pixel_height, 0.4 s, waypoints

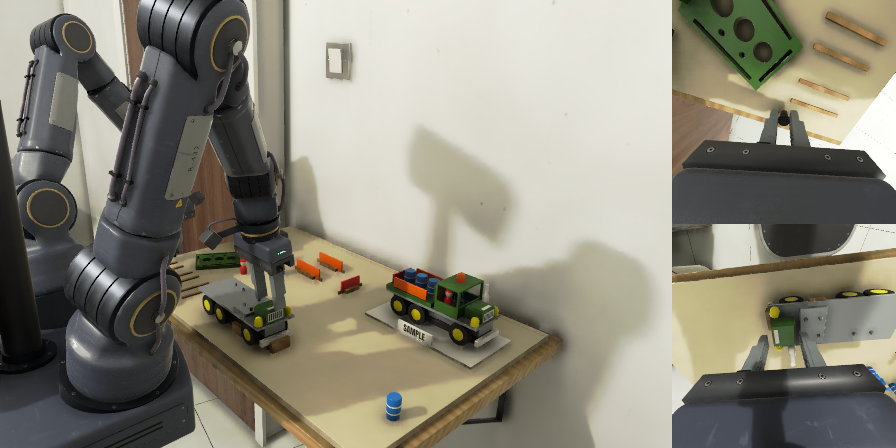R -105 427 843, 10 99 9, -66 0 75, 45. L -384 492 1213, 0 100 0, -54 0 -84, 15. Base. Camera 531, 1 33 95, 100 -2 0

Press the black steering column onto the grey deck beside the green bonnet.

R285291129498477501491 L184239095500500500485 B500500500
